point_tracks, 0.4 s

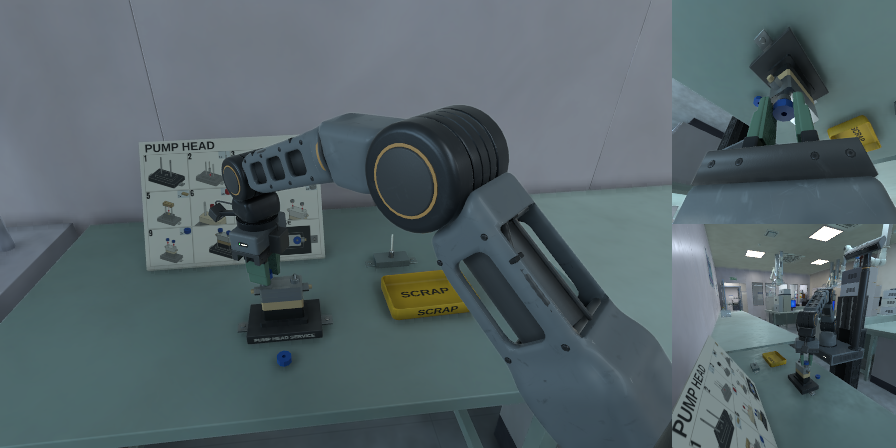R -128 86 695, 2 87 49, 37 -46 80, 24. Base. Camera 544, -2 -87 -49
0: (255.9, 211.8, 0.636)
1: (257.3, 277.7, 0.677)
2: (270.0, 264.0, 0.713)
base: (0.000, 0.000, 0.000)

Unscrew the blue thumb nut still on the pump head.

0: (255.9, 212.1, 0.635)
1: (264.4, 274.1, 0.687)
2: (262.7, 267.7, 0.703)
